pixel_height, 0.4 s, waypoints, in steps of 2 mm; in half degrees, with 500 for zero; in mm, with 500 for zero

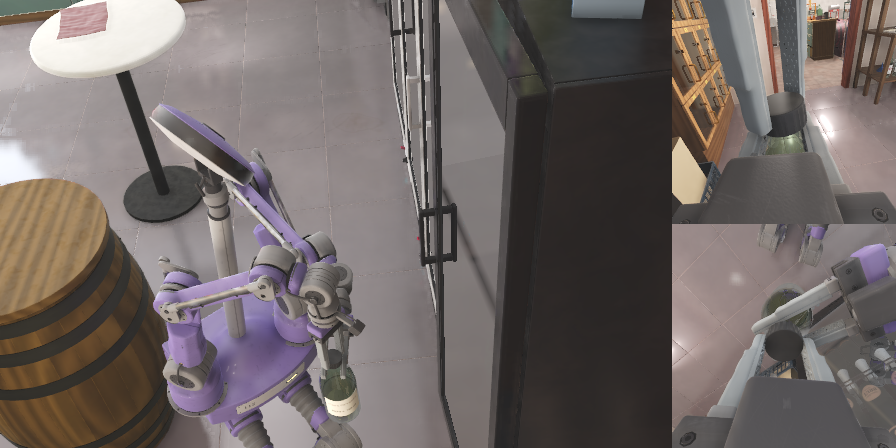R -156 1404 1041, 0 100 0, 64 0 77, 39. L -159 1442 1024, -7 18 -98, -100 0 7, 32. Camera 2464, -7 69 72, 99 11 0

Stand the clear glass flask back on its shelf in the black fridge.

R332354531500476500461 L332371512500500500468
